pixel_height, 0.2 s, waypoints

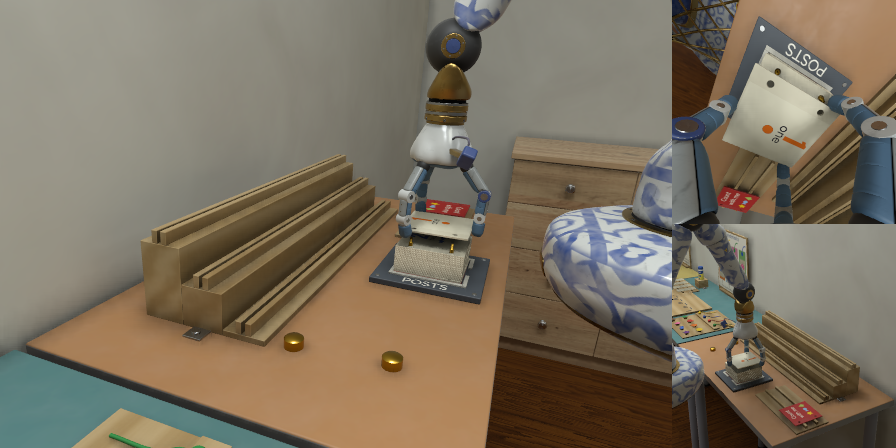R 161 220 699, 0 100 0, -93 0 36, 112, tips 0 -65 147, 55 30 147, -56 31 146. Base. Camera 301, 1 31 95, 100 -5 0

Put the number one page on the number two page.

R431226074500500500485t500503500i490497501m510498501 B500500500
